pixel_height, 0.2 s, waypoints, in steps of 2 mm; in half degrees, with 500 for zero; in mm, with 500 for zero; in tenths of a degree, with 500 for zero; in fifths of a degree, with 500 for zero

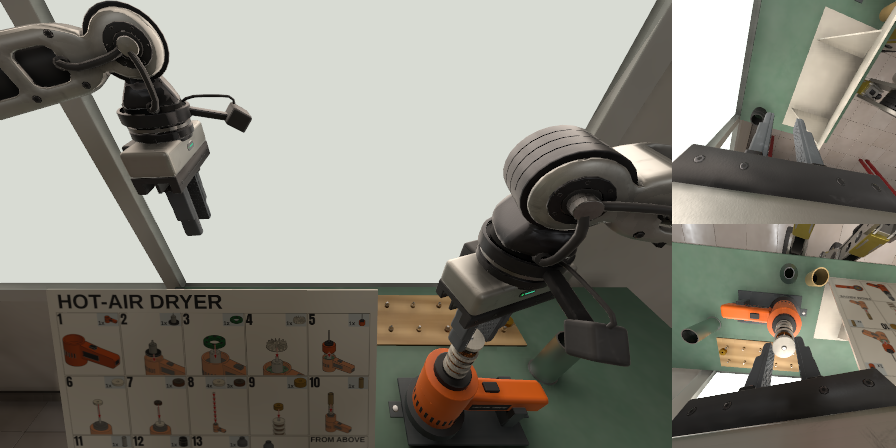R 164 301 178, 0 100 1, -95 0 -31, 29. L -198 227 311, 0 100 0, 8 0 -100, 28. Base. Head 9 37. Camera 1358, 0 61 80, 100 0 0

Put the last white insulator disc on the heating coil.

R470336525500500500490 L197218565501500499500 B500500500
